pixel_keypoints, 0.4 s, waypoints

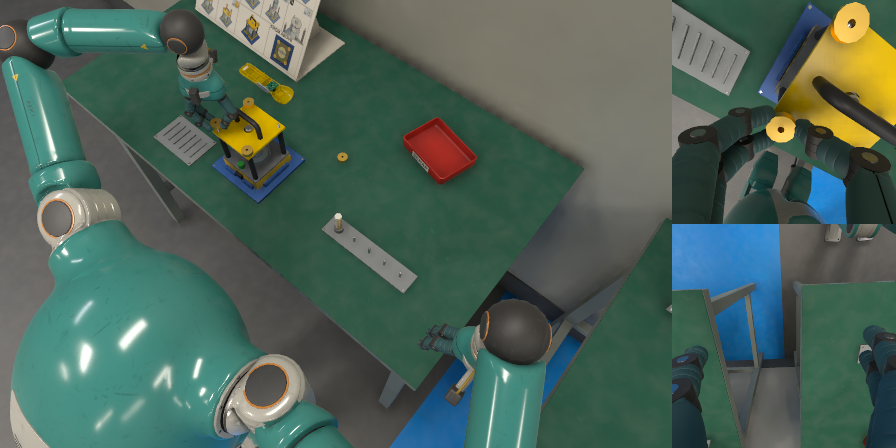R 202 223 740, 2 44 90, -76 -57 30, 126, tips 0 -75 146, 12 74 147, -12 74 147. L -253 -216 1021, 2 46 89, 98 18 -12, 13, tips 0 15 145, 12 -15 146, -12 -15 147. Base. Camera 968, -2 -46 -89

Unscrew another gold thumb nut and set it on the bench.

Ri500500500 L362248448383318455374315453t500486494i500510496m500511496 B500500500
